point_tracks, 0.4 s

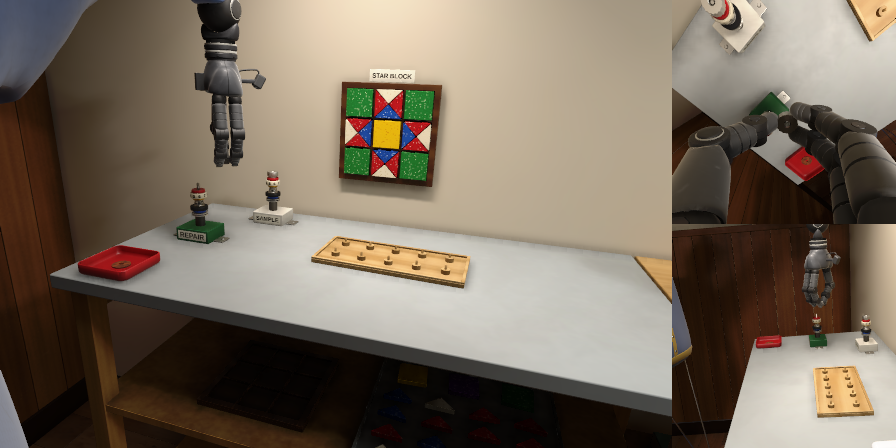R -222 -139 896, -4 95 30, 42 29 -86, 11, tips 0 -17 176, 15 16 178, -15 17 178. Camera 331, 3 -95 -31
0: (221.6, 90.7, 0.860)
1: (222.4, 152.2, 0.910)
2: (225.6, 154.5, 0.883)
3: (0.000, -0.017, 0.176)
4: (0.015, 0.016, 0.178)
5: (-0.015, 0.017, 0.178)

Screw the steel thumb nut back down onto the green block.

0: (202.8, 92.4, 0.867)
1: (203.4, 153.8, 0.910)
2: (208.0, 155.2, 0.896)
3: (0.000, -0.004, 0.171)
4: (0.015, 0.006, 0.174)
5: (-0.015, 0.005, 0.173)
